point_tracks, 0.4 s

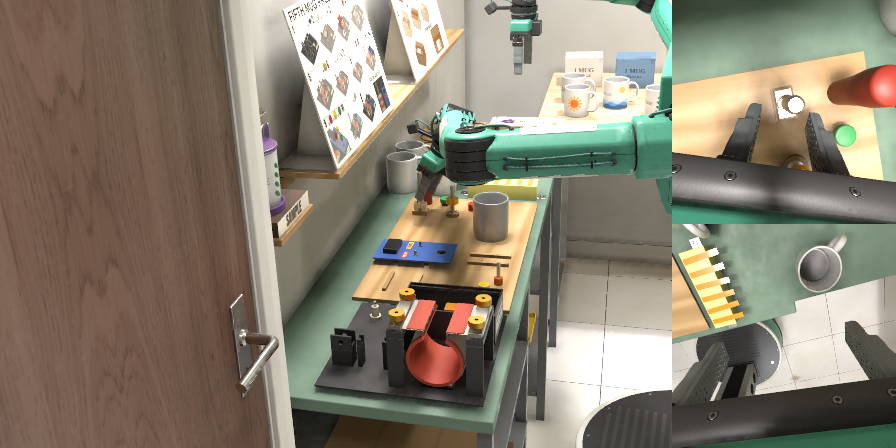R 489 -418 2267, 7 92 39, 38 -39 84, 110. L 220 -79 2122, -27 75 60, 61 -35 71, 42. Base. Camera 849, -7 -92 -39
0: (522.7, 16.9, 2.220)
1: (516.8, 69.2, 2.213)
2: (526.9, 57.7, 2.321)
10: (441.7, 151.5, 2.050)
11: (431.7, 186.8, 2.144)
12: (418.1, 195.0, 2.100)
base: (0.000, 0.000, 0.000)

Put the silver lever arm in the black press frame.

0: (522.7, 17.0, 2.220)
1: (516.8, 69.2, 2.213)
2: (526.9, 57.7, 2.321)
10: (436.7, 153.5, 2.061)
11: (426.9, 188.5, 2.155)
12: (413.2, 196.7, 2.111)
